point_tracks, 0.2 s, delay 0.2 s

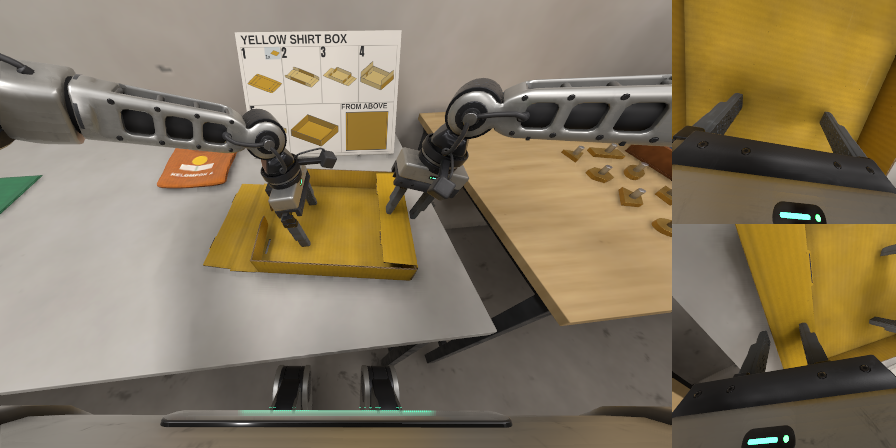R 136 -29 459, -22 59 77, -97 -19 -14, 42. L -62 -10 502, 25 62 75, -6 78 -62, 109. Base. Head 0 52. Camera 403, 0 -62 -78
0: (435.0, 161.4, 0.366)
1: (415.5, 211.6, 0.463)
2: (387.4, 205.6, 0.454)
10: (285.2, 177.4, 0.413)
11: (302.9, 242.6, 0.462)
12: (311.0, 198.2, 0.542)
base: (0.000, 0.000, 0.000)
head: (0.001, 0.899)

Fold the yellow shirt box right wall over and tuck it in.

0: (427.7, 166.2, 0.376)
1: (412.0, 214.5, 0.472)
2: (386.0, 210.0, 0.466)
10: (286.2, 181.6, 0.421)
11: (303.5, 245.2, 0.470)
12: (311.4, 201.1, 0.550)
head: (0.003, 0.898)
